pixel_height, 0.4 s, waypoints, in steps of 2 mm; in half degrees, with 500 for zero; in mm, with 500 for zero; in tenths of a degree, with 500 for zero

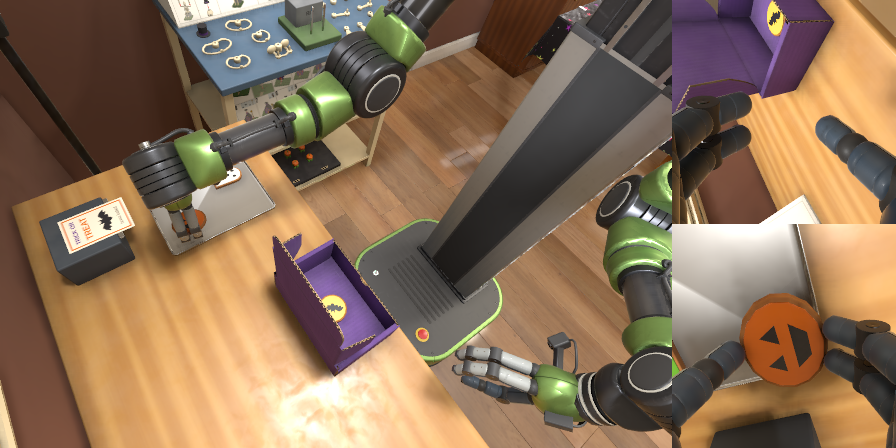R -226 642 373, -1 100 -1, 40 0 -92, 49, tips 0 -33 145, 12 32 146, -12 33 146. L 262 559 84, -78 56 30, 48 83 -29, 40, tips 0 29 146, 12 -28 147, -12 -28 147. Base. Camera 1486, 9 86 51, 99 -11 0

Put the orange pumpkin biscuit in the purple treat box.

R271190446489453514485t500508498i500493499m500492499 L468371463500500500499t500499500i500500500m500500500 B500500500
